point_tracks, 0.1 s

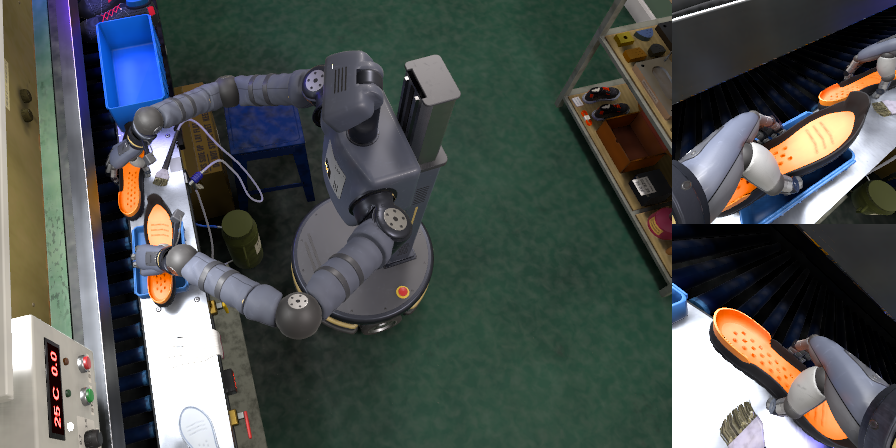R -579 -134 1586, 0 48 88, -96 26 -14, 63, tips 15 8 124, 21 87 126, 4 86 126, -12 99 122, -28 106 101. L -456 73 1439, -4 3 100, 100 -1 4, 66, tips 15 -5 124, 21 -87 126, 4 -85 126, -12 -83 121, -27 -88 110. Base. Camera 2156, 2 -43 -90
0: (117.6, 151.3, 1.481)
1: (146.8, 172.7, 1.592)
2: (117.5, 179.8, 1.581)
3: (0.015, 0.008, 0.124)
4: (0.021, 0.087, 0.126)
5: (0.004, 0.086, 0.126)
6: (-0.012, 0.099, 0.122)
7: (-0.028, 0.106, 0.101)
10: (144.9, 252.3, 1.319)
11: (175.7, 250.9, 1.441)
12: (142.0, 251.3, 1.437)
13: (0.015, -0.005, 0.124)
14: (0.021, -0.087, 0.126)
15: (0.004, -0.085, 0.126)
16: (-0.012, -0.083, 0.121)
17: (-0.027, -0.088, 0.110)
base: (0.000, 0.000, 0.000)

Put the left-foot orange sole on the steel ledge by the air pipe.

0: (117.6, 151.3, 1.481)
1: (147.4, 172.5, 1.592)
2: (117.1, 179.9, 1.581)
3: (0.015, 0.006, 0.124)
4: (0.021, 0.089, 0.126)
5: (0.004, 0.088, 0.126)
6: (-0.012, 0.102, 0.122)
7: (-0.028, 0.109, 0.099)
10: (144.9, 252.2, 1.318)
11: (176.3, 250.8, 1.440)
12: (141.3, 251.2, 1.436)
13: (0.015, -0.002, 0.124)
14: (0.021, -0.090, 0.126)
15: (0.004, -0.087, 0.126)
16: (-0.012, -0.086, 0.121)
17: (-0.027, -0.090, 0.109)
base: (0.000, 0.000, -0.001)
